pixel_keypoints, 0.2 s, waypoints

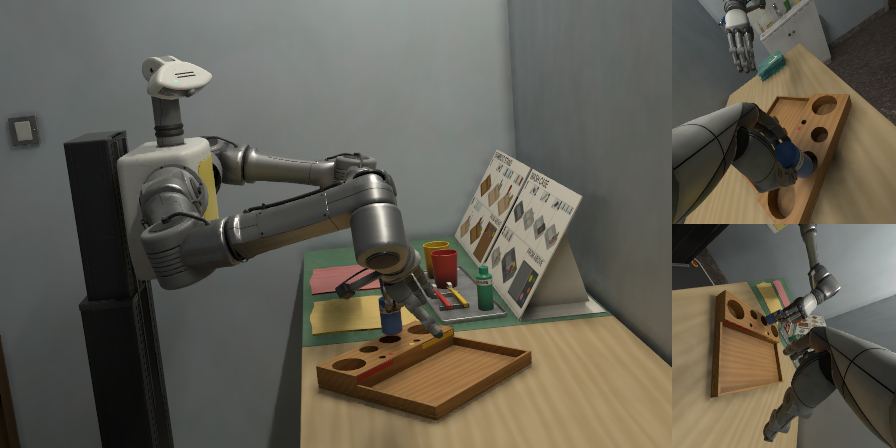R 143 151 1442, 53 77 35, -13 -33 93, 104, tips 9 -10 133, 25 112 135, 6 113 135, -11 113 131. L 107 153 1761, 10 97 20, -19 -18 96, 35, tips 14 -25 134, 26 -77 135, 7 -76 135, -11 -47 60. Base. Camera 1416, -10 -97 -20

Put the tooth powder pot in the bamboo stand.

R549553500t500500500i500500500m500500500r500500500 L544532495548614491552623499t500487497i499507498m500506498r500501500
